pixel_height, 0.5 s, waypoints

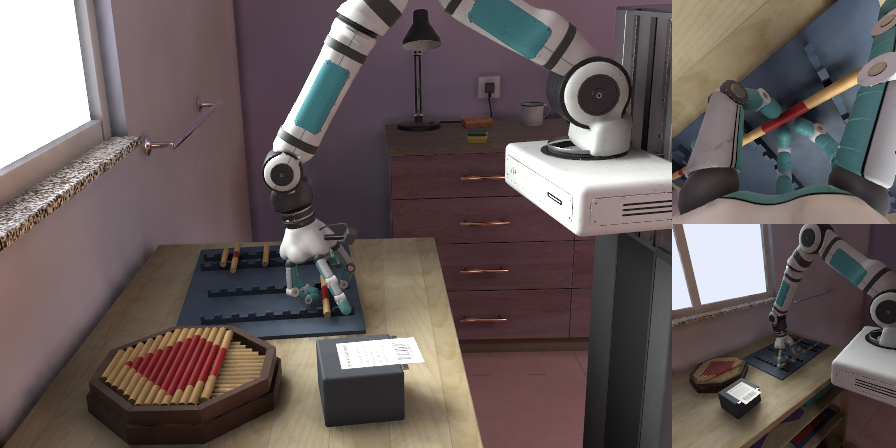R -45 568 1318, 24 97 1, -97 24 -5, 22, tips 0 -19 133, 113 -37 129, 12 15 133, -11 16 133, -111 -36 131. Base. Camera 588, -1 31 95, 100 4 0

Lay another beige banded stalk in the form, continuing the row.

R324295020500500500487t500508498i496502504m495494498r505494498l501500501
